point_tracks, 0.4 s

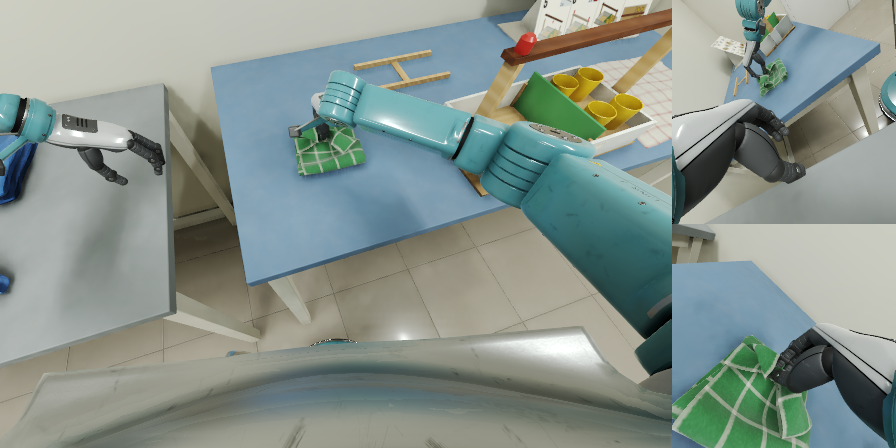R -31 -218 637, -3 36 93, -21 -91 34, 0, tips 16 42 123, 21 57 125, 5 56 124. L -389 -100 522, -1 47 88, -90 38 -21, 51, tips 16 -14 125, 21 -79 125, 4 -80 125. Base. Camera 494, 0 -47 -88
0: (321.4, 91.5, 0.525)
1: (323.0, 135.8, 0.633)
2: (321.4, 129.2, 0.640)
3: (0.016, 0.042, 0.123)
4: (0.021, 0.057, 0.125)
5: (0.005, 0.056, 0.124)
10: (88.6, 123.5, 0.416)
11: (118.8, 178.6, 0.514)
12: (156.7, 166.4, 0.529)
13: (0.016, -0.014, 0.125)
14: (0.021, -0.079, 0.125)
15: (0.004, -0.080, 0.125)
base: (0.000, 0.000, 0.000)

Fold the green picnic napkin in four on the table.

0: (321.1, 93.1, 0.531)
1: (322.7, 136.4, 0.639)
2: (321.2, 129.8, 0.646)
3: (0.017, 0.051, 0.119)
4: (0.020, 0.049, 0.122)
5: (0.005, 0.052, 0.122)
10: (88.7, 123.6, 0.416)
11: (118.9, 178.6, 0.514)
12: (156.7, 166.5, 0.529)
15: (0.004, -0.079, 0.126)
